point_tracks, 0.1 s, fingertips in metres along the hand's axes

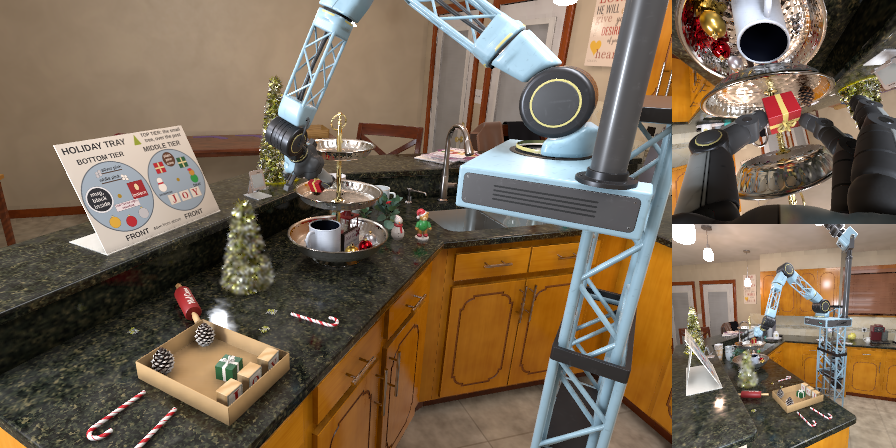R -62 -140 1421, 23 30 92, -84 -42 35, 41, tips 0 -34 175, 30 94 177, 0 31 178, -30 95 176. Base. Camera 681, 1 -94 -35
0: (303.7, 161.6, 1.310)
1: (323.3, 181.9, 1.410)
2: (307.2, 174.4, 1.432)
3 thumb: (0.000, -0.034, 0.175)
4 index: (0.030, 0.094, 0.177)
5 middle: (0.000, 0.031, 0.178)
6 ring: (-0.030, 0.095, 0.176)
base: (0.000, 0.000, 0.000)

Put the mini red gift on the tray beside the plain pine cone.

0: (299.6, 166.1, 1.365)
1: (317.2, 184.6, 1.467)
2: (305.8, 178.8, 1.484)
3 thumb: (0.000, -0.026, 0.174)
5 middle: (0.000, 0.020, 0.175)
6 ring: (-0.030, 0.095, 0.175)
